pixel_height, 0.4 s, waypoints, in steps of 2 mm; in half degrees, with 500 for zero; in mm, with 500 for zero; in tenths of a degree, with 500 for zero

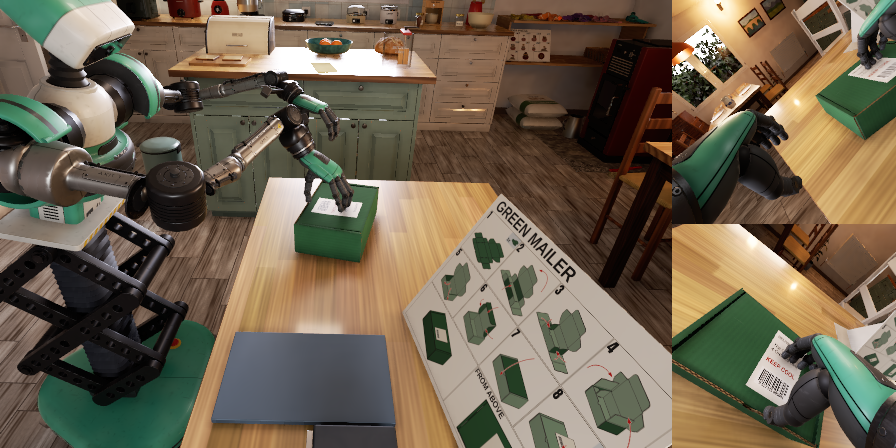R -13 504 930, -5 100 1, 98 5 -19, 75, tips 15 4 124, 21 93 125, 4 94 125, -13 90 122, -28 92 108. L -33 449 1220, 27 95 -17, -87 31 38, 55, tips 15 -12 125, 21 -82 126, 4 -82 125, -13 -83 122, -28 -85 109. Base. Camera 1400, 1 52 85, 100 -3 0

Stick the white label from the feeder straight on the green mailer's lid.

R323201445500500501496t500500500i500496500m499495502r500500500l500500500 L320137476499501500499t500500500i500500500m500500500r500501500l500500500 B500499500
